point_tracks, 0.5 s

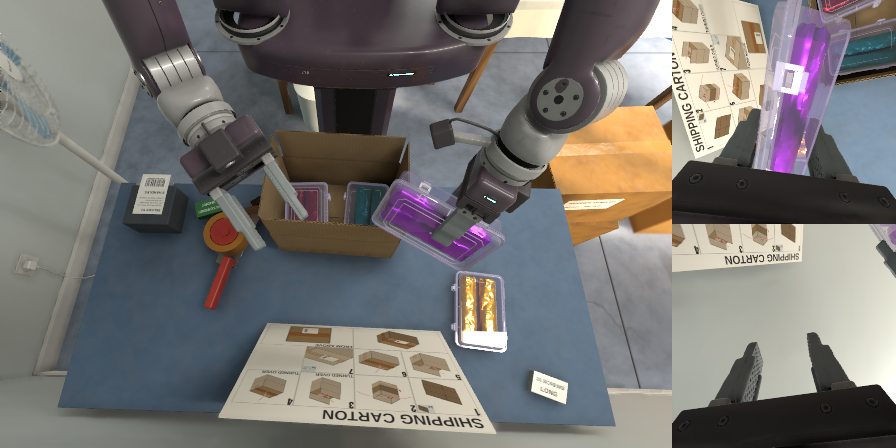R -70 1 381, 57 82 0, 82 -57 4, 52. L 169 -3 484, -27 54 79, 42 -68 60, 51. Base. Camera 825, -2 -34 -94
0: (218.8, 141.2, 0.381)
1: (251.4, 241.2, 0.380)
2: (301.2, 206.8, 0.383)
10: (500.8, 166.9, 0.388)
11: (451.6, 206.2, 0.505)
12: (441.7, 237.7, 0.462)
base: (0.000, 0.000, 0.000)

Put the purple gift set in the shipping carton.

0: (218.6, 140.5, 0.381)
1: (251.2, 240.4, 0.380)
2: (300.9, 206.1, 0.383)
10: (418.4, 129.2, 0.406)
11: (381.6, 176.7, 0.519)
12: (353.5, 186.3, 0.479)
